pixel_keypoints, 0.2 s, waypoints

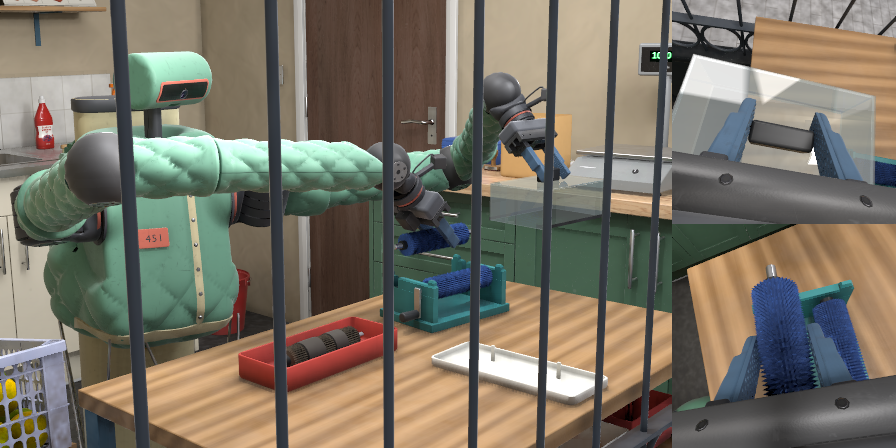R 203 27 1792, 55 62 55, 61 15 -77, 43. L 429 -100 1850, 45 81 -39, -78 14 -62, 52. Base. Camera 522, -1 -98 -20

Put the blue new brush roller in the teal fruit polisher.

R573475504594531502614538507 L683353500705425502724420498 B500500500
